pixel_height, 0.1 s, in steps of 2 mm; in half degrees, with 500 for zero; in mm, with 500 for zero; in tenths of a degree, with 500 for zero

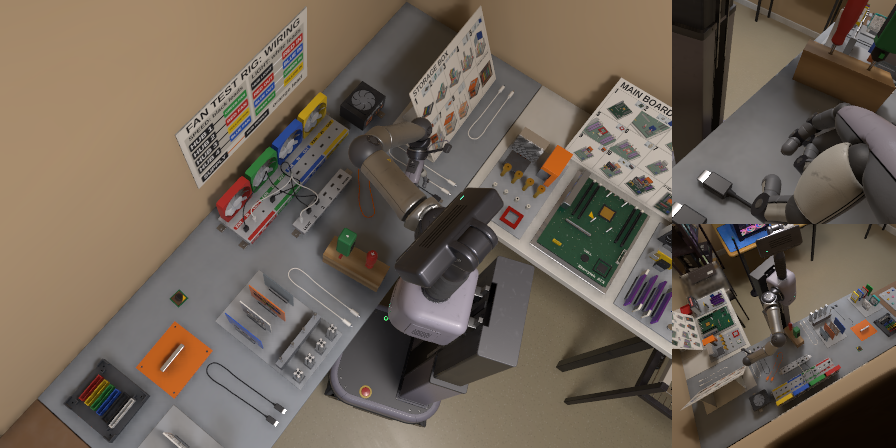R 340 1570 725, 41 86 -30, -59 0 -81, 13, tips 14 22 90, 14 57 92, 5 37 63, -8 34 55. Base. Camera 2443, 4 93 36, 100 -5 0

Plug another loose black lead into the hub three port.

R424194427497503494501t500501500i500500500m500500500r500500500 B500500500
